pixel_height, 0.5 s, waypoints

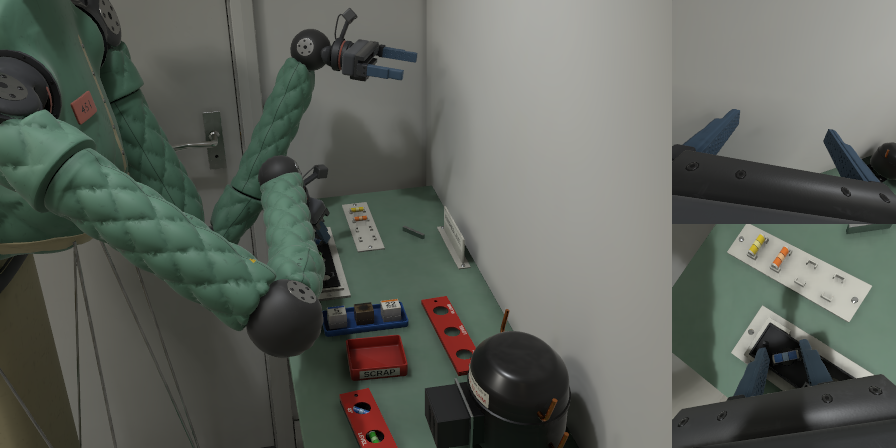R -91 955 1662, 28 88 39, 81 0 -59, 41. L 113 612 1756, 94 11 -31, -31 -3 -95, 110. Camera 986, -2 49 87, 100 5 0

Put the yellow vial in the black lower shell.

R318221055499493500500
